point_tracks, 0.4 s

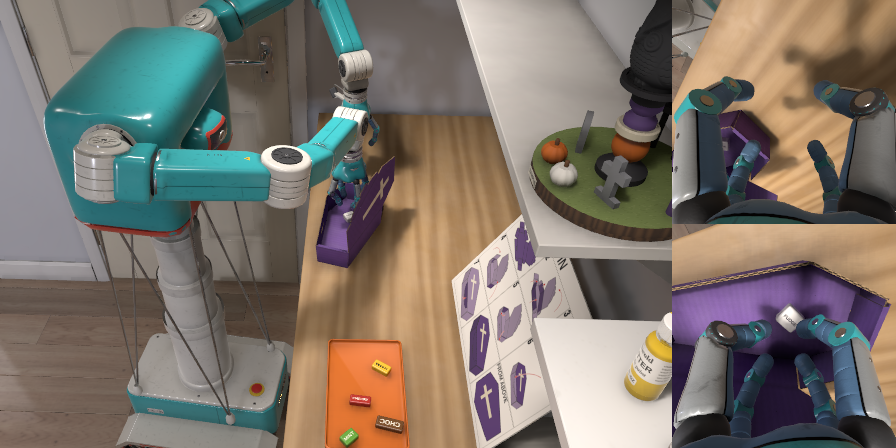R 31 -63 1470, 0 75 66, 88 -31 35, 34, tips 0 -23 124, 23 0 123, 0 24 124, -23 0 123. L 50 -220 1581, 1 75 66, 12 -66 75, 70, tips 0 42 123, 41 0 124, 0 -42 123, -42 0 123. Base. Camera 998, 1 -75 -66
0: (348.4, 157.2, 1.390)
1: (338.0, 200.6, 1.460)
2: (357.2, 194.2, 1.479)
3: (0.000, -0.023, 0.124)
4: (0.023, 0.000, 0.123)
5: (0.000, 0.024, 0.124)
6: (-0.023, 0.000, 0.123)
10: (354.3, 99.5, 1.502)
11: (355.5, 130.5, 1.615)
12: (352.2, 149.3, 1.548)
13: (0.000, 0.042, 0.123)
14: (0.041, 0.000, 0.124)
15: (0.000, -0.042, 0.123)
16: (-0.042, 0.000, 0.123)
base: (0.000, 0.000, 0.000)

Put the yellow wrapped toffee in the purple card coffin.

0: (335.1, 151.9, 1.291)
1: (324.9, 199.3, 1.359)
2: (344.9, 191.5, 1.381)
4: (0.024, 0.000, 0.123)
10: (354.3, 99.5, 1.501)
11: (355.5, 130.6, 1.614)
12: (352.2, 149.4, 1.547)
